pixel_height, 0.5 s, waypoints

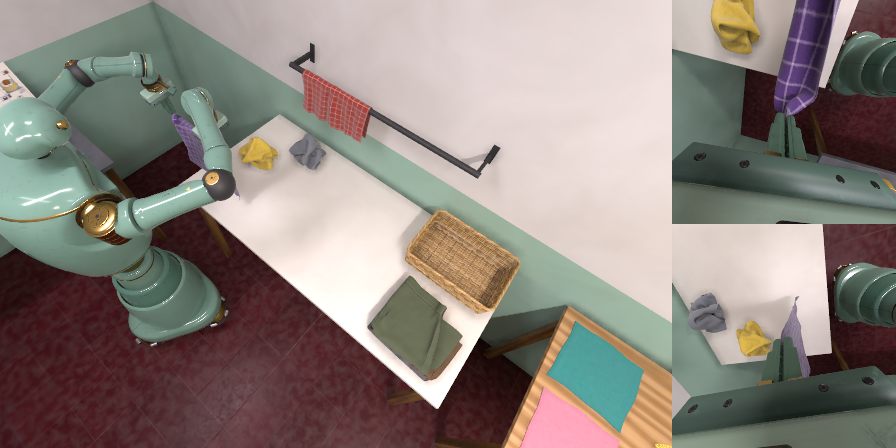R -365 904 858, 9 99 11, -64 15 -76, 2. L -601 928 1054, 9 99 10, -64 13 -76, 2. Base. Camera 1288, 5 86 51, 100 -6 0

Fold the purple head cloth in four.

R221143383500500500499 L171109359500500500498
